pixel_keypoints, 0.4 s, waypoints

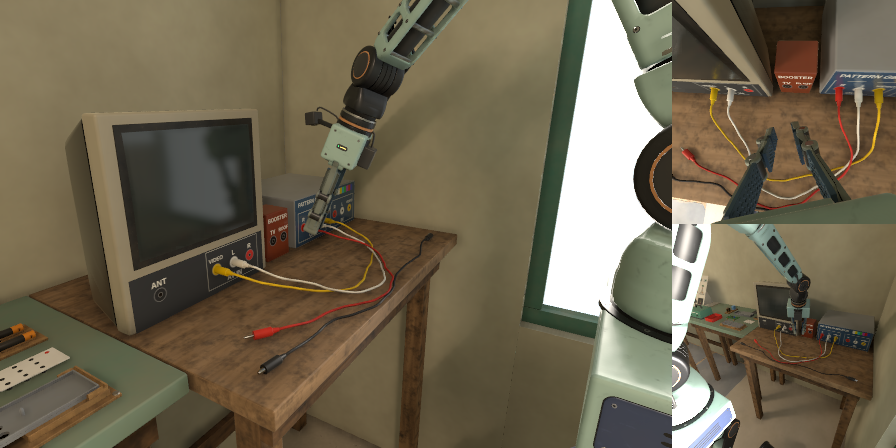R -37 -8 778, -37 86 35, 21 -29 93, 28. Camera 318, 0 -96 -29

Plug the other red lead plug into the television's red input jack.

R494424323467539298464524311
